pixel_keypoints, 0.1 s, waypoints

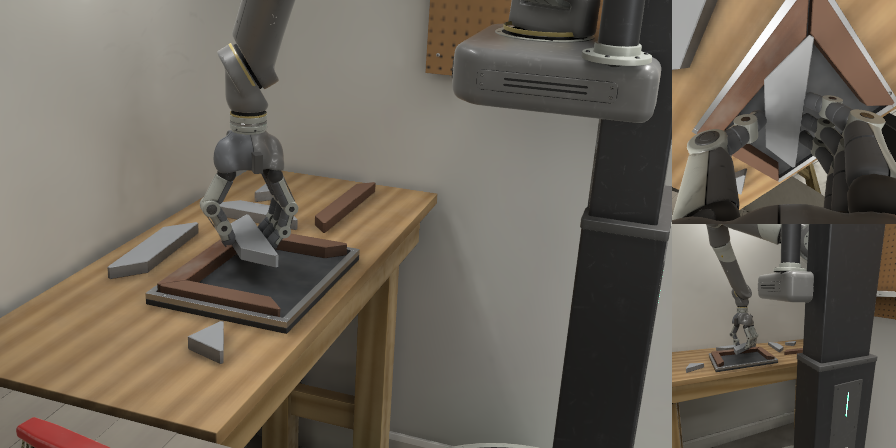R -146 12 1541, -3 93 36, 94 -9 32, 45, tips 0 -36 175, 30 33 178, 0 33 178, -30 33 178. Camera 639, 3 -94 -35

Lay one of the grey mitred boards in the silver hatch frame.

R400431466386540466416533466t500517496i500491498m500491498r500491498
